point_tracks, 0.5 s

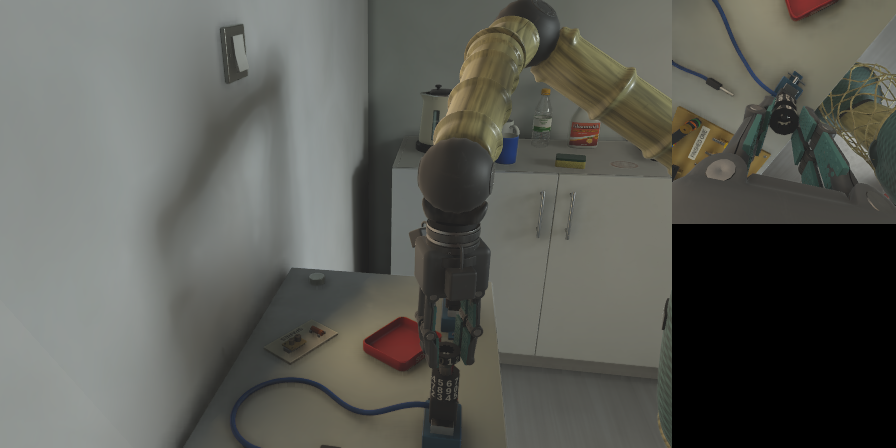R 145 157 739, 3 92 39, 99 -7 8, 33. Camera 1391, -3 -92 -39
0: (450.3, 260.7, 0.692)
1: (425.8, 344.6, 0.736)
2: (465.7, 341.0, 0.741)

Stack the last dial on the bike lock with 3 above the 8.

0: (450.8, 273.6, 0.698)
1: (438.8, 354.8, 0.744)
2: (453.7, 353.4, 0.746)
